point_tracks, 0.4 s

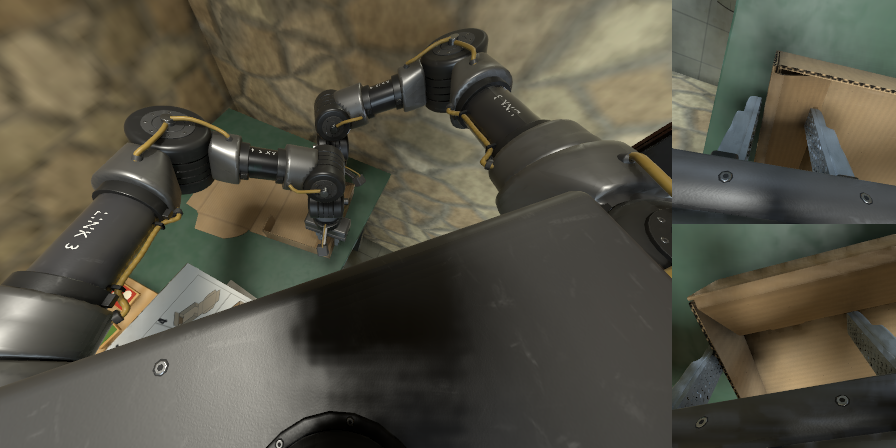R -8 -97 732, 0 44 90, -33 85 -41, 110. L -21 42 667, 0 44 90, -94 -30 14, 42. Base. Head -19 65. Camera 672, 0 -43 -90
0: (332.0, 169.2, 0.624)
1: (338.8, 178.1, 0.759)
2: (325.5, 209.6, 0.705)
10: (326.6, 219.1, 0.559)
11: (318.2, 234.1, 0.672)
12: (337.6, 240.5, 0.663)
base: (0.000, 0.000, 0.000)
head: (-0.333, 1.127)

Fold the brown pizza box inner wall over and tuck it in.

0: (333.3, 160.7, 0.592)
1: (339.9, 172.8, 0.724)
2: (327.0, 202.3, 0.676)
10: (326.6, 224.3, 0.589)
11: (318.7, 237.8, 0.701)
12: (337.2, 244.0, 0.692)
